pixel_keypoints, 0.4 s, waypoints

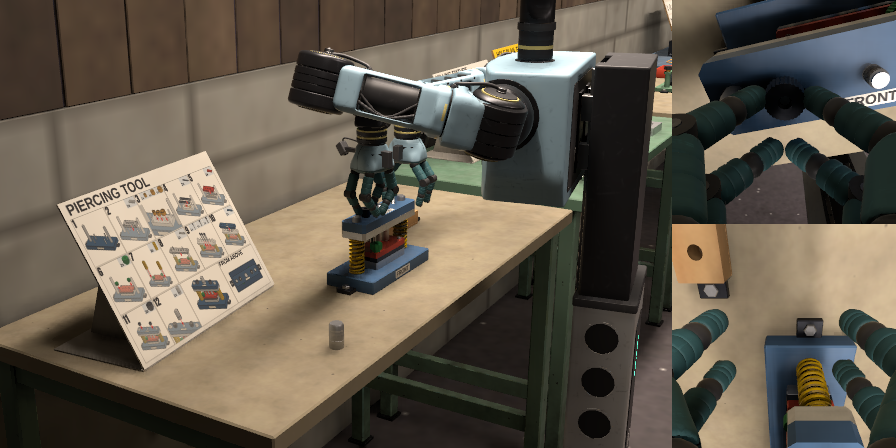R 156 -63 2010, 0 95 30, 85 15 -50, 66, tips 19 -41 131, 19 41 131, -19 41 131, -19 -41 131. L 72 -29 1785, 2 96 29, 71 -22 67, 20, tips 19 18 131, 19 -18 131, -19 -8 128, -19 9 128. Base. Camera 665, -1 -95 -30

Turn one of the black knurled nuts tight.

R570378500551453501587461499i500501500m500500500r500500500 L530389498537477492524478504t500492498i500513495m500502499r500498500 B500500500
